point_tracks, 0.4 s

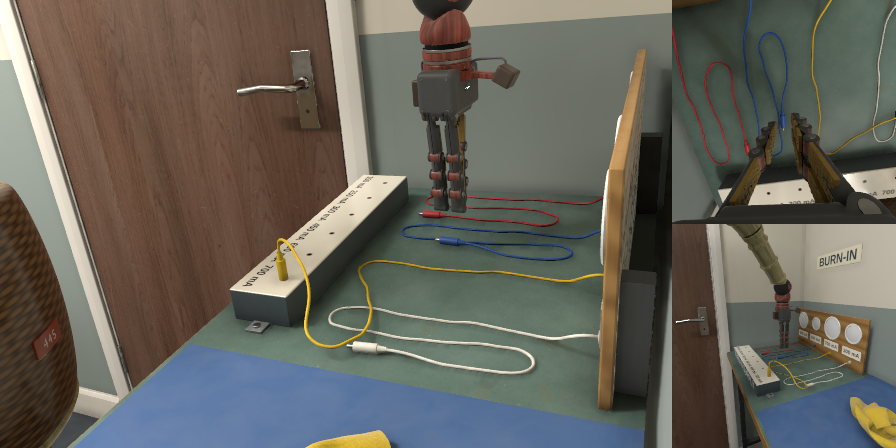R 168 -44 897, 12 92 38, -52 38 -76, 24. Base. Camera 411, -12 -91 -39
0: (448.9, 108.9, 0.852)
1: (459.3, 187.0, 0.914)
2: (447.5, 197.7, 0.881)
base: (0.000, 0.000, 0.000)

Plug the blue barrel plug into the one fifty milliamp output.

0: (448.6, 113.9, 0.854)
1: (459.1, 191.3, 0.917)
2: (447.4, 202.3, 0.884)
